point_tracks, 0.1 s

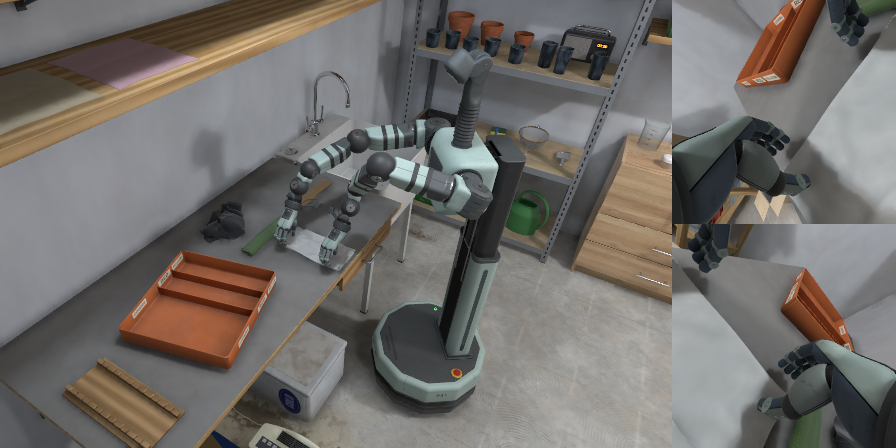R -178 54 1766, -3 79 62, -49 52 -70, 47, tips 13 9 104, 18 69 106, 3 69 105, -10 70 102. L -24 119 1693, -1 79 62, 64 -47 61, 47, tips 12 -9 104, 18 -69 105, 3 -69 105, -11 -70 102. Base. Camera 2039, 3 -78 -62
0: (286.8, 211.8, 1.692)
1: (292.7, 232.6, 1.789)
2: (282.7, 242.3, 1.743)
3: (0.013, 0.009, 0.104)
4: (0.018, 0.069, 0.106)
5: (0.003, 0.069, 0.105)
6: (-0.010, 0.070, 0.102)
10: (328.4, 230.1, 1.619)
11: (334.1, 251.2, 1.713)
12: (322.2, 260.7, 1.672)
13: (0.012, -0.009, 0.104)
14: (0.018, -0.069, 0.105)
15: (0.003, -0.069, 0.105)
16: (-0.011, -0.070, 0.102)
base: (0.000, 0.000, 0.000)

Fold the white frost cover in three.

0: (287.0, 214.7, 1.699)
1: (292.8, 235.2, 1.796)
2: (282.9, 244.9, 1.750)
4: (0.018, 0.068, 0.106)
5: (0.003, 0.070, 0.105)
10: (328.1, 233.2, 1.627)
11: (333.8, 254.1, 1.721)
12: (321.8, 263.7, 1.680)
14: (0.017, -0.069, 0.105)
